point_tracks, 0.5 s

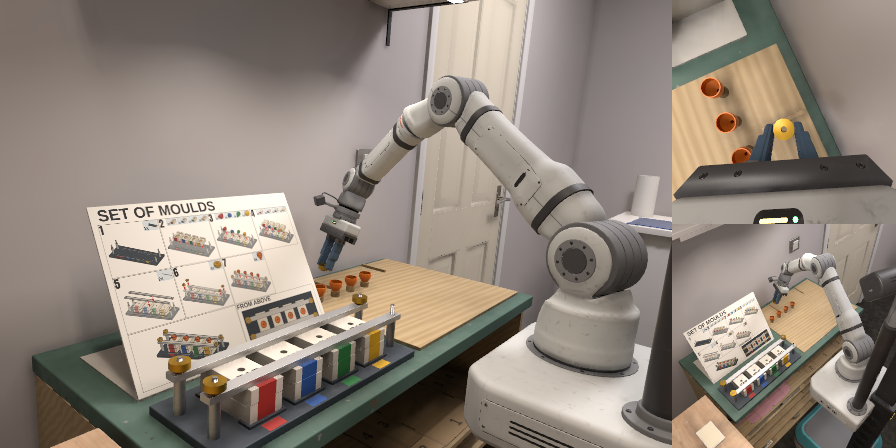R -27 102 1294, -38 92 1, -51 -22 84, 29. Base. Camera 1286, 6 -98 -18
0: (342.6, 219.6, 1.293)
1: (329.4, 265.1, 1.274)
2: (320.2, 259.8, 1.314)
base: (0.000, 0.000, 0.000)

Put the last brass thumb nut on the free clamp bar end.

0: (354.9, 207.4, 1.153)
1: (354.5, 260.3, 1.138)
2: (337.4, 257.2, 1.154)
